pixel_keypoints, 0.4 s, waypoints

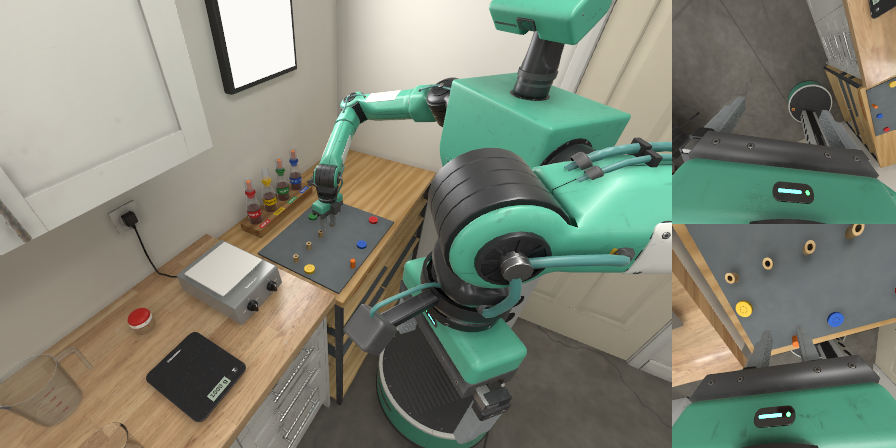R -27 6 1194, 1 77 64, 64 -49 59, 36. L 104 156 349, 1 77 64, -30 -60 74, 110. Base. Camera 932, -1 -77 -64

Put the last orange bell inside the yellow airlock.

R517505511512549510521535510 L622612499568643499633815499 B500500500
